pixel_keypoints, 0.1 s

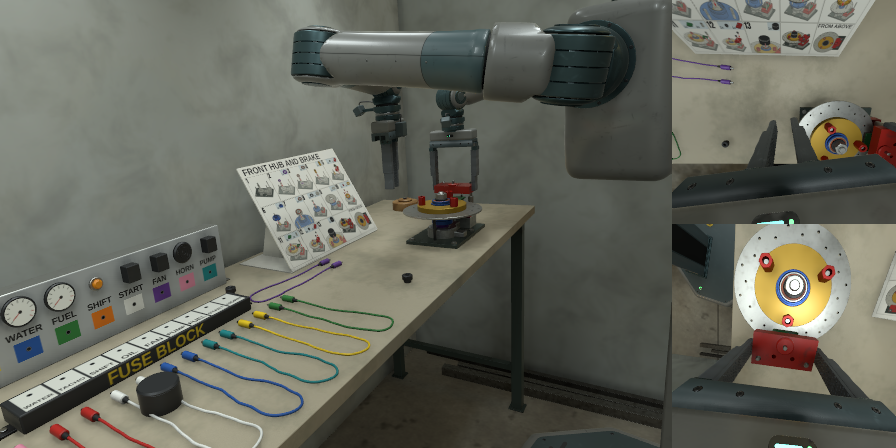R 356 -114 1412, 10 97 24, -82 -6 56, 108. L 149 -108 1250, 9 97 24, 44 -26 86, 26. Base. Camera 394, -9 -97 -24

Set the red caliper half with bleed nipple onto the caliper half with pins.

R615384501636445503599444499 L552370500 B500500500
